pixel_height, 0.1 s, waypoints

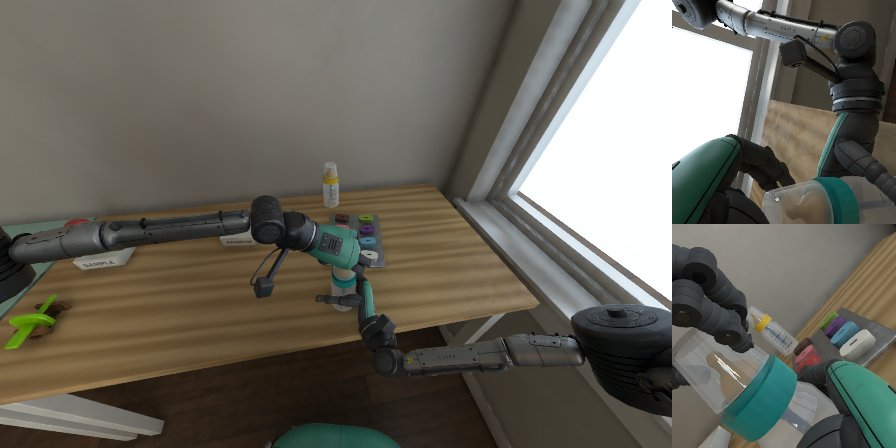R -11 498 330, -86 7 50, 50 0 87, 96, tips 15 -13 123, 21 105 124, 4 106 126, -13 107 122, -27 103 103. L 19 404 314, 17 86 49, -95 1 32, 39, tips 15 -18 124, 23 -73 125, 6 -71 125, -10 -43 56, -22 -42 51. Base. Head 4 38. Camera 573, 0 67 74, 100 1 0

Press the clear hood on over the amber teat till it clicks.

R332279075501500499500t500500500i500499500m500500500r500500500l499501499 L344263167505500498484t502470492i499516496m500513495r500501500l501500500 B500500499 E498501
